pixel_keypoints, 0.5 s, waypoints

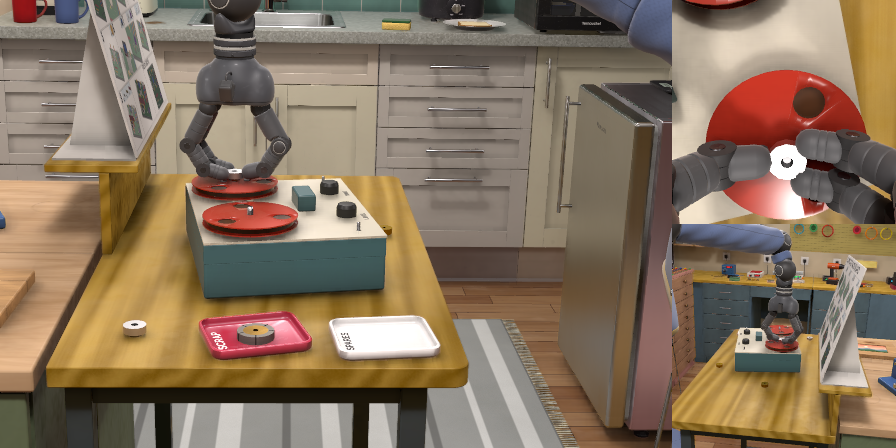R -145 -67 1629, -2 96 29, -99 -5 12, 14, tips 0 -20 159, 15 17 160, -15 16 160. Base. Camera 512, 2 -96 -29

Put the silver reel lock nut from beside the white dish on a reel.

R398307500415427507383430494t500493500i500507501m500508500 B500500500
